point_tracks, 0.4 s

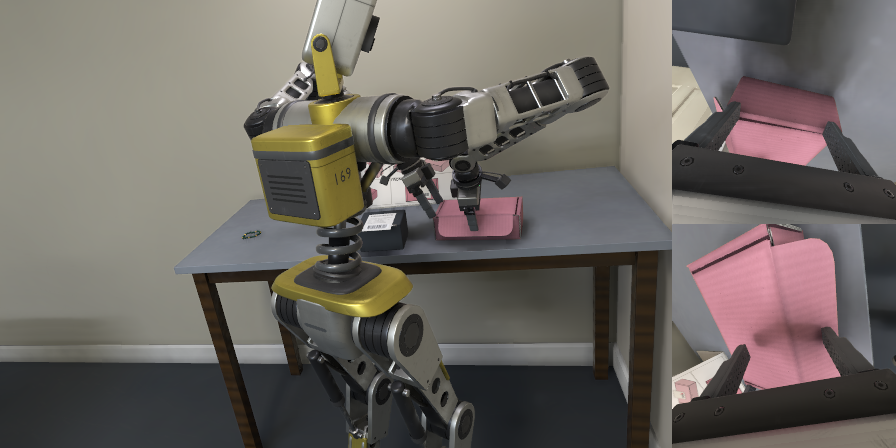R 359 -32 1327, 32 60 73, -21 80 -56, 87. L 273 -50 1419, 53 83 16, 35 -39 85, 100. Base. Camera 571, -17 -92 -35
0: (467.7, 180.0, 1.239)
1: (475.2, 194.8, 1.357)
2: (472.6, 227.4, 1.297)
10: (411.9, 168.1, 1.400)
11: (437.6, 197.5, 1.471)
12: (429.7, 213.1, 1.368)
base: (0.000, 0.000, 0.000)

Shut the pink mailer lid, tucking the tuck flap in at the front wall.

0: (469.3, 185.2, 1.249)
1: (476.9, 198.7, 1.367)
2: (474.4, 231.9, 1.307)
10: (413.4, 173.7, 1.404)
11: (437.9, 203.3, 1.477)
12: (430.1, 219.1, 1.374)
